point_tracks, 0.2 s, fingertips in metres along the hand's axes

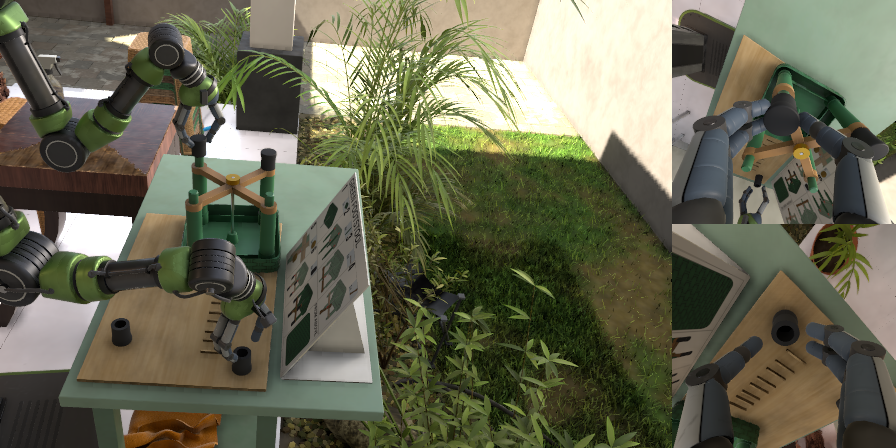R -178 227 1200, -10 82 56, -66 36 -65, 48, tips 0 -33 145, 12 32 146, -12 32 147. L -323 -203 1491, -11 83 54, 88 -18 45, 29, tips 0 22 144, 12 -23 146, -12 -24 146. Base. Camera 950, 10 -82 -56
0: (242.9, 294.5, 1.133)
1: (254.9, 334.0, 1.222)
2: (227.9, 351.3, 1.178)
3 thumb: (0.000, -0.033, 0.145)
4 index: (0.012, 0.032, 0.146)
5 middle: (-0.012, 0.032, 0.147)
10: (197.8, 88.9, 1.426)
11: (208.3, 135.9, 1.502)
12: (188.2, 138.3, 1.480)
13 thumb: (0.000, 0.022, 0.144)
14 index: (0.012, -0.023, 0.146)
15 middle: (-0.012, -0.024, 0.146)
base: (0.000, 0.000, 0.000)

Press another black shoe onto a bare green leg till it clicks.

0: (242.5, 303.2, 1.145)
1: (254.3, 341.8, 1.233)
2: (228.4, 358.8, 1.190)
3 thumb: (0.000, -0.031, 0.145)
4 index: (0.012, 0.030, 0.146)
5 middle: (-0.012, 0.030, 0.147)
10: (198.7, 92.5, 1.434)
11: (205.4, 139.9, 1.505)
12: (191.3, 141.4, 1.489)
13 thumb: (0.000, -0.005, 0.132)
14 index: (0.012, 0.003, 0.135)
15 middle: (-0.012, 0.003, 0.137)
